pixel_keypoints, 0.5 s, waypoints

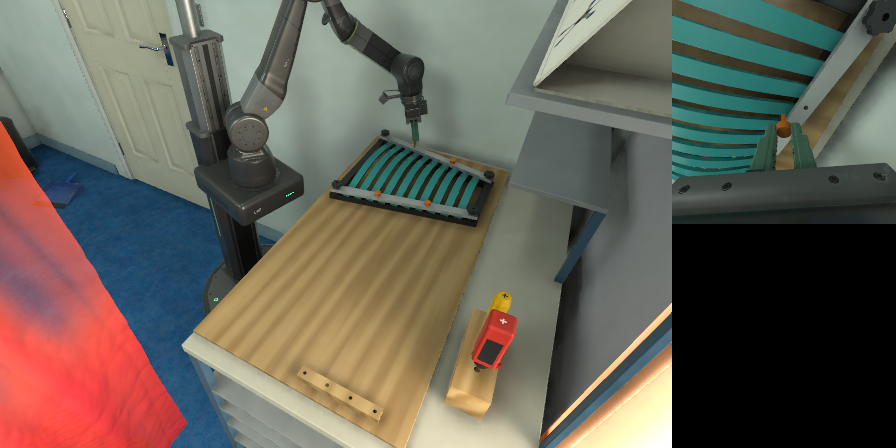R 265 -293 1281, 23 75 62, 12 -66 74, 15. Base. Camera 745, 1 -74 -67

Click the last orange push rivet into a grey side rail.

R575315525579366529579362520 B500500499
